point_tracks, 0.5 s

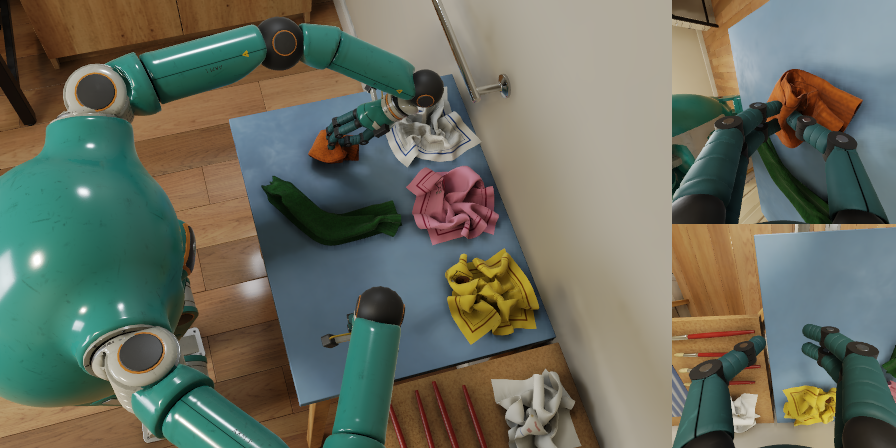R 52 223 1328, -6 41 91, -27 -89 38, 40, tips 0 -29 145, 12 28 147, -12 28 147. L 2 -175 1582, -72 36 59, 68 21 71, 3, tips 0 11 146, 12 -9 148, -12 -8 148. Base. Camera 2180, 5 -41 -91
0: (371.2, 330.7, 1.218)
1: (369.2, 365.7, 1.316)
2: (359.5, 333.4, 1.339)
3: (0.000, -0.029, 0.145)
4: (0.012, 0.028, 0.147)
5: (-0.012, 0.028, 0.147)
10: (379.0, 114.3, 1.512)
11: (339.4, 141.4, 1.590)
12: (332.1, 138.3, 1.574)
13: (0.000, 0.011, 0.146)
14: (0.012, -0.009, 0.148)
15: (-0.012, -0.008, 0.148)
base: (0.000, 0.000, 0.000)

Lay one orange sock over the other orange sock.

0: (371.2, 330.7, 1.218)
1: (369.2, 365.8, 1.316)
2: (359.5, 333.3, 1.339)
3: (0.000, -0.030, 0.145)
4: (0.012, 0.029, 0.147)
10: (374.8, 110.9, 1.498)
11: (345.7, 141.3, 1.593)
12: (331.2, 137.4, 1.570)
13: (0.000, 0.022, 0.145)
14: (0.012, -0.021, 0.146)
15: (-0.012, -0.021, 0.147)
